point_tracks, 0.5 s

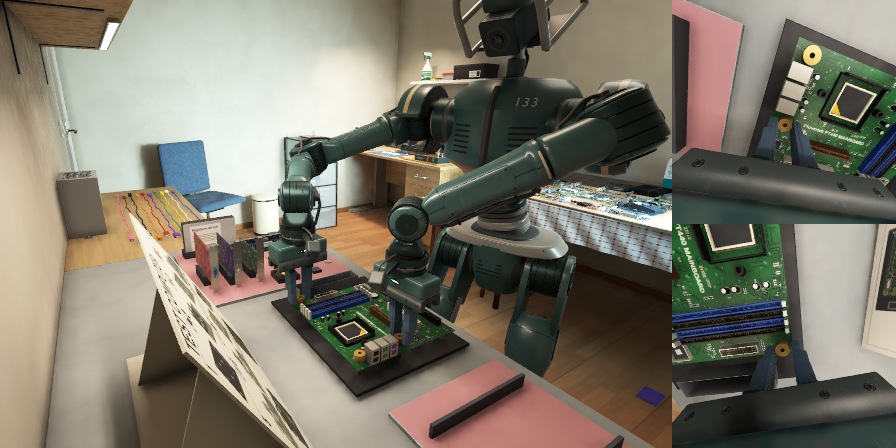R -76 147 802, -1 95 31, -80 18 -58, 23. L 114 190 673, 0 95 31, -61 -25 75, 19. Base. Camera 443, 1 -95 -31
0: (296.9, 239.6, 0.765)
1: (306.9, 291.2, 0.814)
2: (289.3, 297.1, 0.790)
10: (405.0, 269.1, 0.636)
11: (392.8, 327.3, 0.688)
12: (409.2, 337.5, 0.659)
base: (0.000, 0.000, 0.000)

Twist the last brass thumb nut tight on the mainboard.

0: (296.2, 240.1, 0.763)
1: (301.1, 291.0, 0.815)
2: (293.8, 298.4, 0.785)
10: (405.3, 269.6, 0.634)
11: (397.5, 324.4, 0.697)
12: (405.8, 342.2, 0.646)
